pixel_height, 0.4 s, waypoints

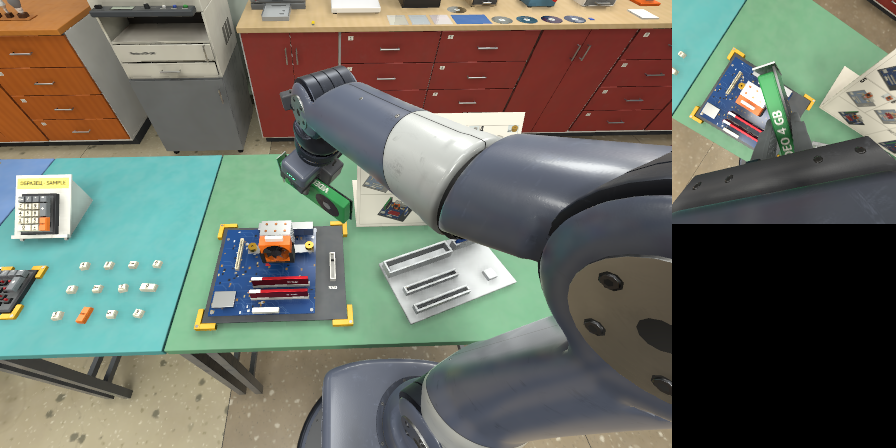R -49 402 414, -17 92 35, 64 -16 75, 22. Base. Head 0 52. Camera 688, 0 79 62, 100 0 0

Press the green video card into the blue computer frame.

R257198239490551508478 B500500500
